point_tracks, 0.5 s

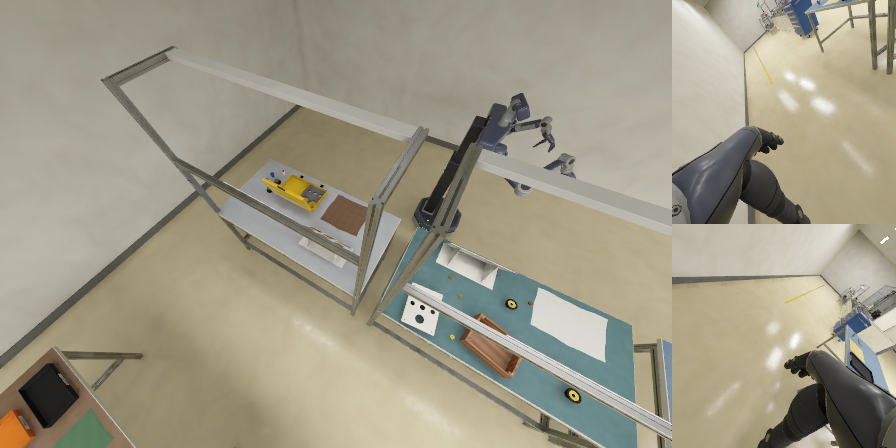R 1649 -300 1651, 3 52 86, 94 28 -20, 96, tips 15 -12 123, 21 106 124, 4 106 125, -13 107 122, -28 104 102. L 1785 -654 1943, 2 52 86, -86 -42 28, 96, tips 15 12 123, 21 -106 124, 4 -106 125, -13 -107 122, -28 -104 102. Base. Camera 2501, -3 -52 -86
0: (573.1, 170.6, 1.549)
1: (549.8, 180.4, 1.663)
2: (567.7, 184.2, 1.640)
3: (0.015, -0.012, 0.123)
4: (0.021, 0.106, 0.124)
5: (0.004, 0.106, 0.125)
6: (-0.013, 0.107, 0.122)
7: (-0.028, 0.104, 0.102)
10: (551.9, 135.8, 1.840)
11: (533.4, 145.4, 1.959)
12: (548.3, 149.8, 1.927)
13: (0.015, 0.012, 0.123)
14: (0.021, -0.106, 0.124)
15: (0.004, -0.106, 0.125)
16: (-0.013, -0.107, 0.122)
17: (-0.028, -0.104, 0.102)
base: (0.000, 0.000, 0.000)

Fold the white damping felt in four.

0: (573.0, 170.5, 1.549)
1: (549.7, 180.3, 1.663)
2: (567.6, 184.1, 1.640)
10: (551.8, 135.8, 1.840)
11: (533.3, 145.3, 1.959)
12: (548.3, 149.7, 1.927)
base: (0.068, 0.003, 0.002)
